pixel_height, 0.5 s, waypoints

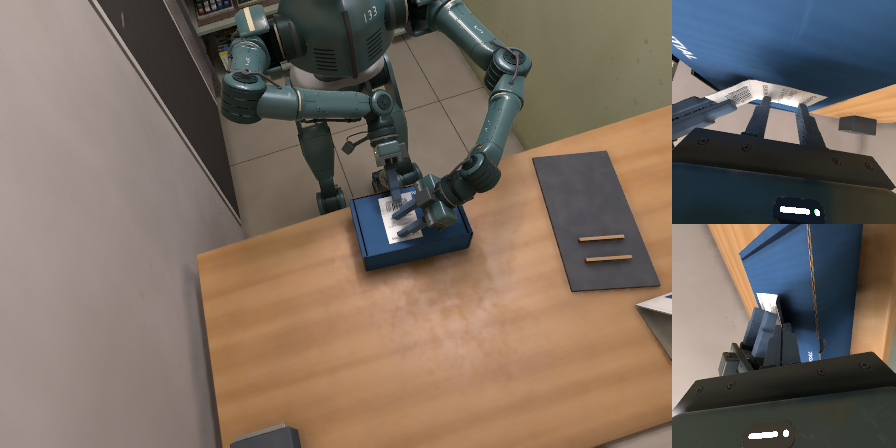R 26 871 547, 15 58 -80, -11 81 57, 0. L 32 878 476, -75 64 -15, 19 0 -98, 36. Base. Camera 971, -11 87 48, 99 13 0

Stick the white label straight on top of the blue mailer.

R395194106499500499516 L400224087500500499501 B500500500
